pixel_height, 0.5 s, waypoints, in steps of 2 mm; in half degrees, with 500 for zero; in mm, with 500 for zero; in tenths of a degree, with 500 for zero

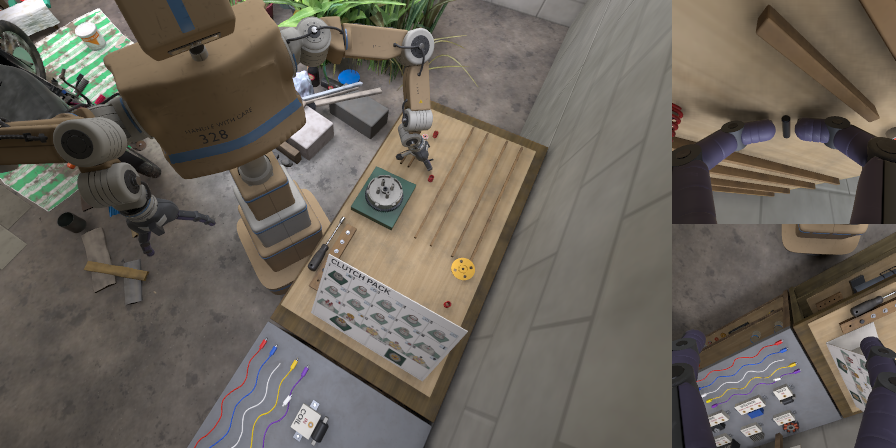R -382 687 263, 0 100 0, 88 0 48, 126, tips 0 -74 146, 0 74 147. L 317 1105 725, 46 88 12, -24 0 97, 14, tips 0 16 129, 0 -14 130. Base. Camera 1961, -4 92 39, 100 4 0

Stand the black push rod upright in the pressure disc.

R179235637 L426161427500500500496t500495501i500504501 B500500500
